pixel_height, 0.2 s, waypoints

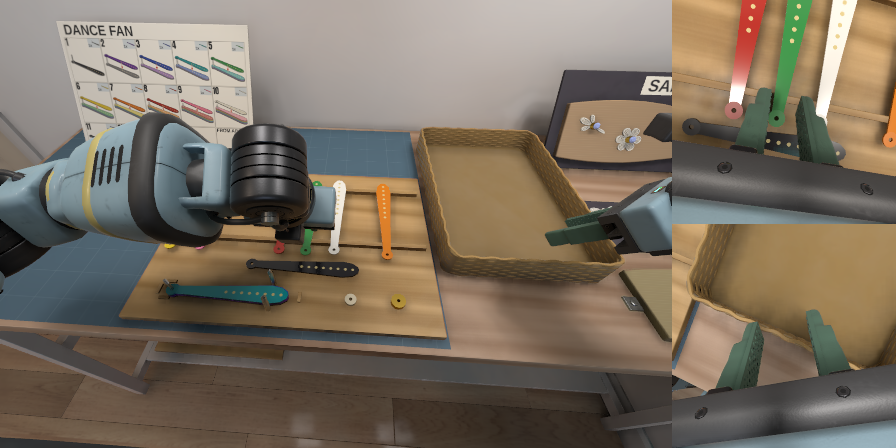R 330 312 255, -27 86 43, 86 1 51, 39. L -53 352 304, 4 88 48, 100 0 -7, 24. Base. Camera 433, 0 76 65, 100 0 0

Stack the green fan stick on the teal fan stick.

L303227068
